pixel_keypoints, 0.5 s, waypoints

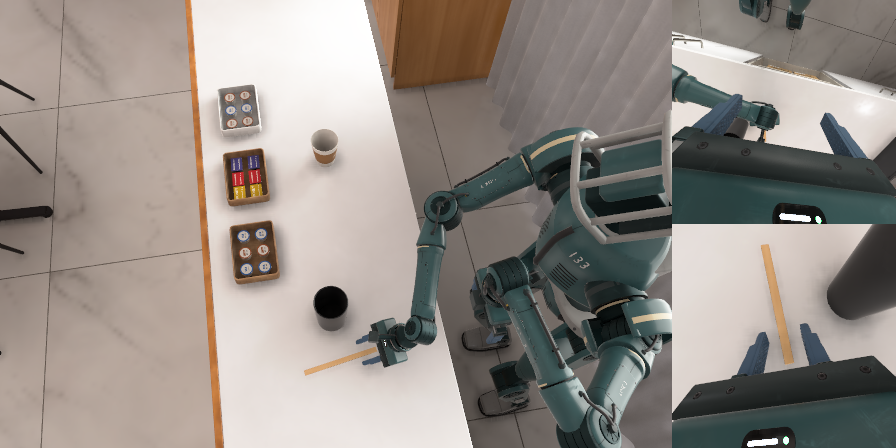R 74 332 1631, -61 38 70, -29 -92 25, 45. L 318 189 1341, 1 45 89, 16 88 -44, 110. Camera 2515, -1 -45 -89

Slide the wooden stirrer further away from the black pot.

R558651499534698491527663499 L659600500655673500639587500
